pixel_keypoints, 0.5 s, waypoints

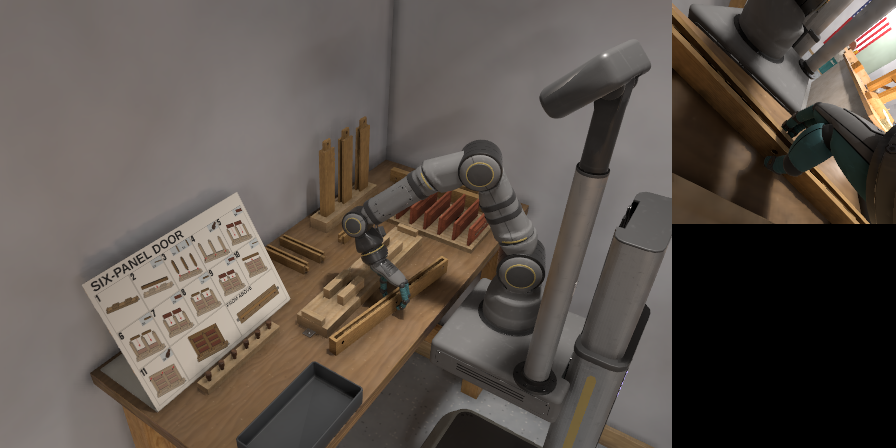R 140 184 1416, 0 83 56, 74 37 -56, 34, tips 13 16 104, 18 62 105, 3 63 106. Base. Camera 979, 0 -83 -56

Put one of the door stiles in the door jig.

R559553500550606497562616504t501510501i500491500m500491500
